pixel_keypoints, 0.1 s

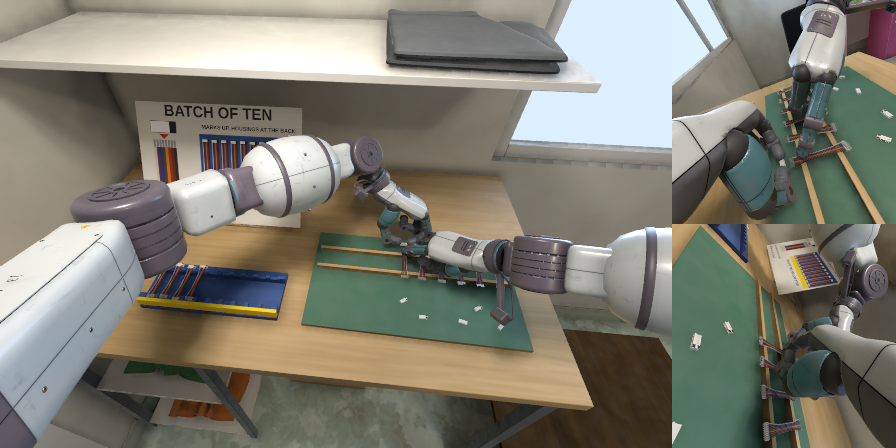R 240 93 748, 10 34 94, -80 -53 28, 0, tips 44 96 117, 40 136 149, 7 50 81. L 168 51 806, 2 84 55, -100 1 3, 3, tips 24 -41 133, 27 -74 135, 9 -56 78. Base. Head 0 46. Camera 631, 0 -70 -72

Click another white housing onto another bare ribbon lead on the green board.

R614542507606565506599558506t500500500i500500500m500500500 L571466502562529500569530500t501494497i501507497m500500500 B500500500
